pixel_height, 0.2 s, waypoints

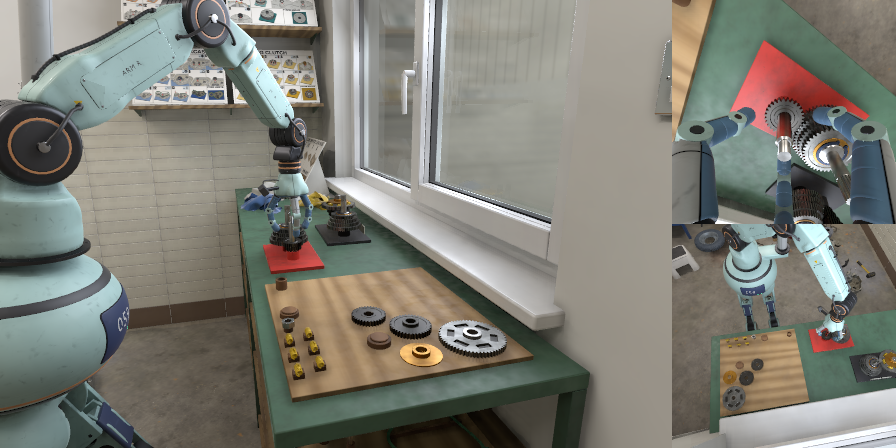R -123 303 1120, 0 100 1, -29 0 96, 73, tips 0 -45 146, 39 23 147, -38 22 146. Base. Camera 403, 0 26 97, 100 2 0

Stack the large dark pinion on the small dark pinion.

R292210148500500500502t500500500i500500500m498501500 B500500500
